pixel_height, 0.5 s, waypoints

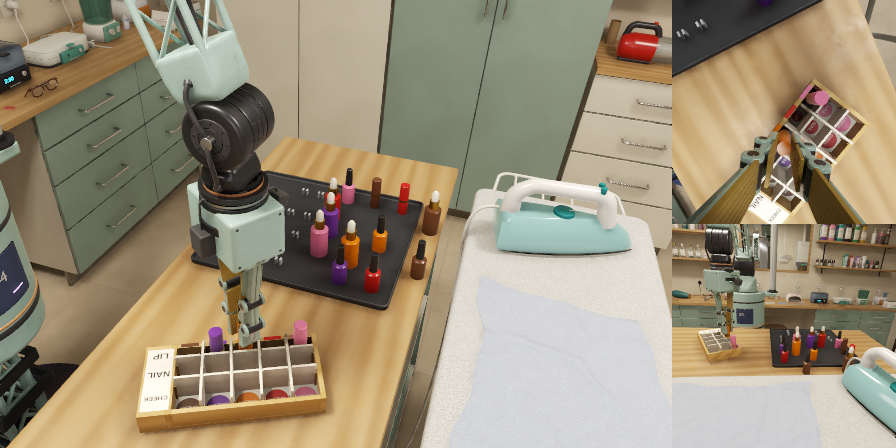R -116 633 608, 0 100 0, 62 1 -78, 20. Camera 729, 2 58 81, 100 -4 0

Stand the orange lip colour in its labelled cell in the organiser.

R243331081500499500515
